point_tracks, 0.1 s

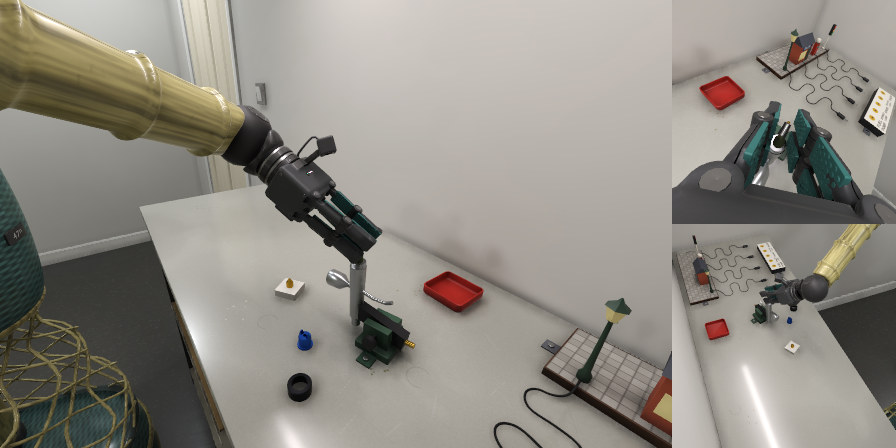R 34 23 442, 75 67 -3, -38 38 -84, 20. Camera 1225, 1 -91 -42
0: (297.8, 184.6, 0.445)
1: (362.6, 233.2, 0.459)
2: (354.1, 244.8, 0.425)

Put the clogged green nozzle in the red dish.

0: (299.3, 186.6, 0.445)
1: (364.1, 235.1, 0.458)
2: (355.8, 246.9, 0.425)
